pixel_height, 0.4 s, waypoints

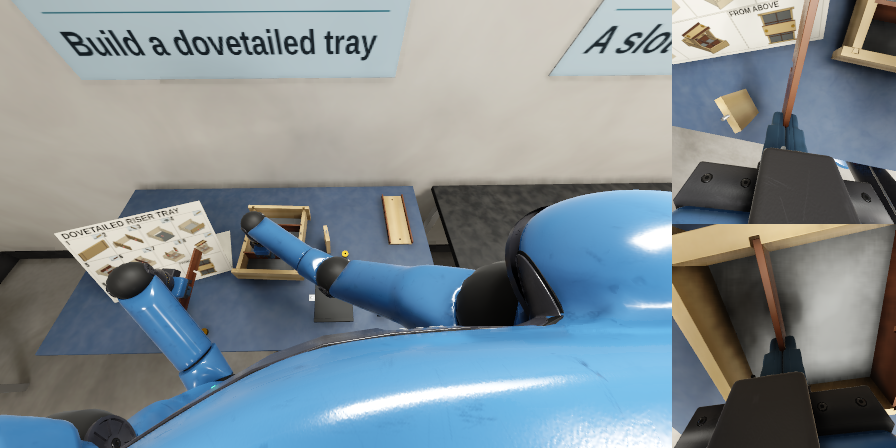R -253 803 370, 0 100 -1, 3 1 100, 5. L -452 671 190, -13 98 17, 99 14 -1, 5. Base. Camera 856, 0 84 54, 100 0 0

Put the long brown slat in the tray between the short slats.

R270253053500500500525 L183290185500500500495 B500500500
